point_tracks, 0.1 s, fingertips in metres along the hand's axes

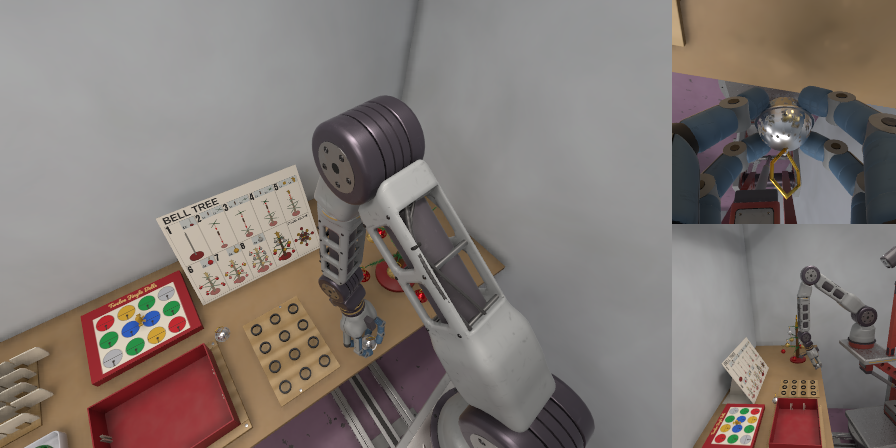R 85 312 863, 30 76 58, 66 -60 45, 19, tips 19 -17 145, 18 18 145, -18 19 146, -18 -17 146. Base. Camera 939, 0 -63 -78
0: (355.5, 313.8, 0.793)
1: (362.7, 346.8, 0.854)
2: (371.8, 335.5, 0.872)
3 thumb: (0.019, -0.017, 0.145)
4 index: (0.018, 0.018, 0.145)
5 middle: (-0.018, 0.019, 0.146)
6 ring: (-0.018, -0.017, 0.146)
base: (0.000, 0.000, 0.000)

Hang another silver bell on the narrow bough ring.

0: (362.9, 306.0, 0.775)
1: (367.4, 338.2, 0.841)
2: (374.9, 333.0, 0.847)
3 thumb: (0.019, -0.012, 0.144)
4 index: (0.018, 0.010, 0.143)
5 middle: (-0.018, 0.011, 0.144)
6 ring: (-0.018, -0.009, 0.143)
